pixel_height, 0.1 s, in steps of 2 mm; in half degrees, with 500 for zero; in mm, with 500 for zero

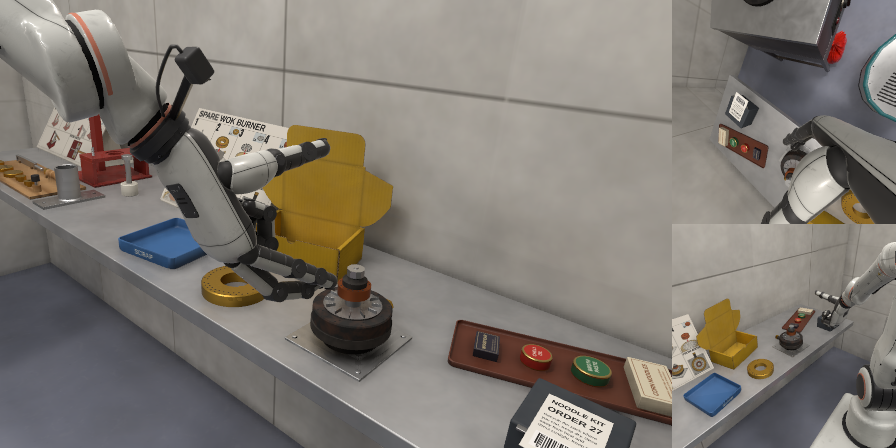R -9 202 553, 76 18 63, 7 93 -35, 136, tips 21 -16 175, 33 148 177, 9 149 178, -14 57 94, -30 55 85. Camera 1285, 3 36 93, 100 -7 0

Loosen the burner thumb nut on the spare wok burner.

R308211541501493504500t500500500i500501500r500500500l501500500
